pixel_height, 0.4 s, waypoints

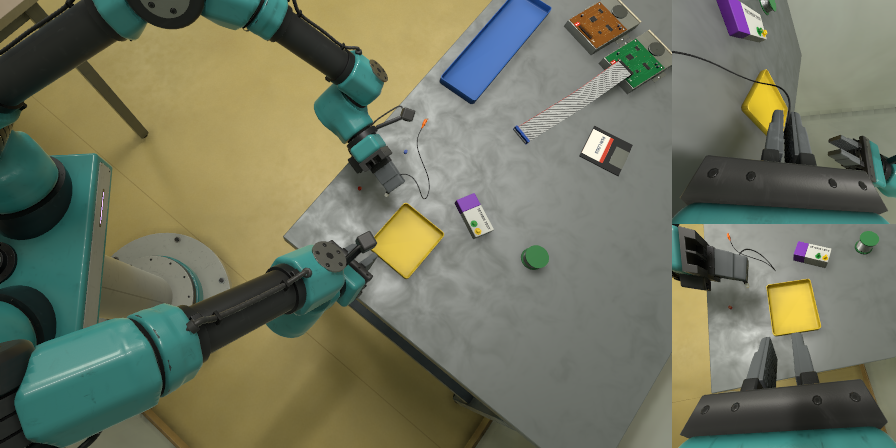R 51 760 155, 57 66 49, 72 -12 -68, 22. L 123 815 321, 59 25 -77, -26 -84 -47, 7. Camera 893, 1 96 28, 100 -1 0

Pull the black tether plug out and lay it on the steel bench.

R373227101518476500500 L393180083474493517493
